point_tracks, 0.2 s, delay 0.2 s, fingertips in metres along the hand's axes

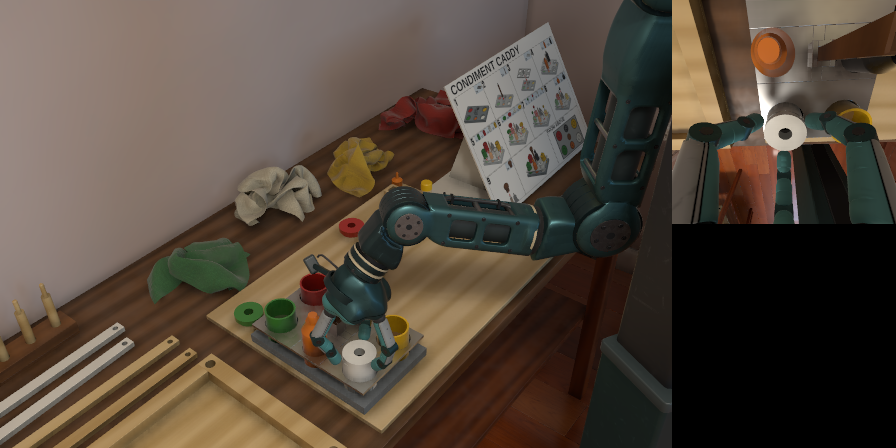R 35 190 1086, 4 81 59, 96 -20 21, 55, tips 0 -36 152, 32 18 152, -30 17 152. Base. Camera 887, -5 -81 -59
0: (356.0, 289.0, 1.015)
1: (334.1, 355.0, 1.078)
2: (381.5, 343.2, 1.094)
3 thumb: (0.000, -0.036, 0.152)
4 index: (0.032, 0.018, 0.152)
5 middle: (-0.030, 0.017, 0.152)
base: (0.000, 0.000, 0.000)

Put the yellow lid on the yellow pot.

0: (380.3, 246.4, 1.041)
1: (352.9, 313.8, 1.103)
2: (408.2, 301.6, 1.120)
3 thumb: (0.000, -0.043, 0.152)
4 index: (0.038, 0.022, 0.152)
5 middle: (-0.037, 0.022, 0.152)
